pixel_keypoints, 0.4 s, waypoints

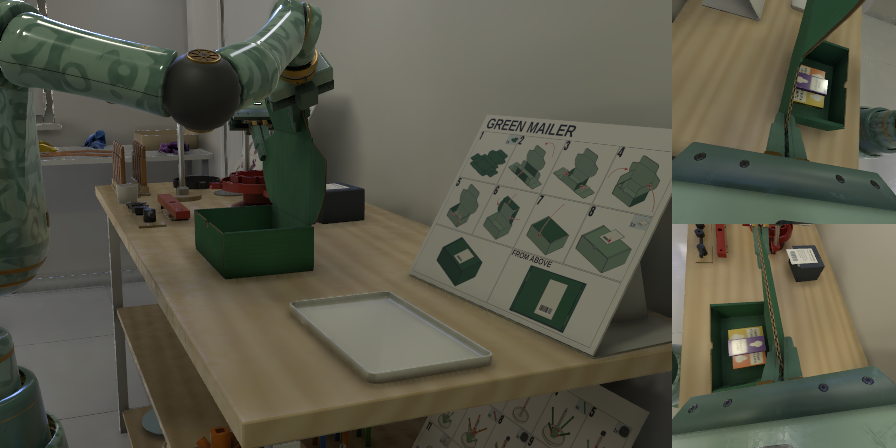R -62 -174 1293, 0 58 82, 88 -39 27, 2. L -142 -142 1516, 25 87 -44, -91 6 -40, 2. Base. Camera 332, 0 -98 -19

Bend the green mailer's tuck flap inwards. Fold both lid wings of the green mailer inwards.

R427311491454363501460351497 L417323500425394500432393499 B500500500
